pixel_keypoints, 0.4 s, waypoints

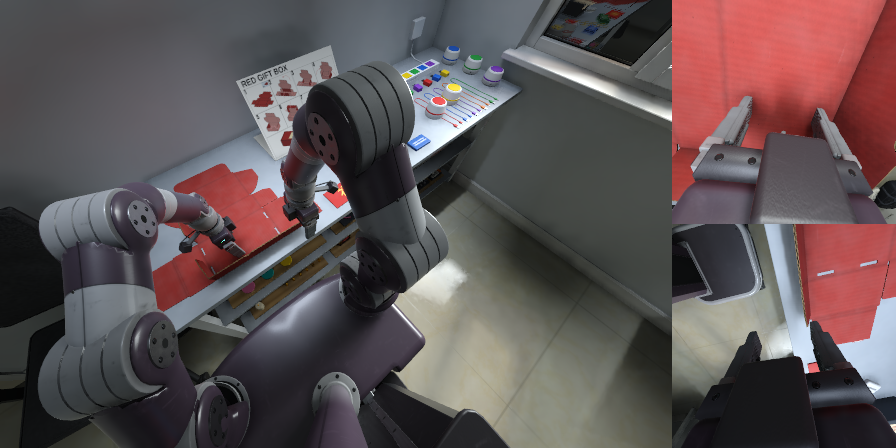R -99 1 682, -9 50 86, -60 -72 35, 70. L -339 63 765, 8 45 89, 61 69 -40, 85. Base. Camera 709, 0 -50 -86

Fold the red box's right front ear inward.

R472490602480534590465504585 L379505509406547505392510510 B500500500
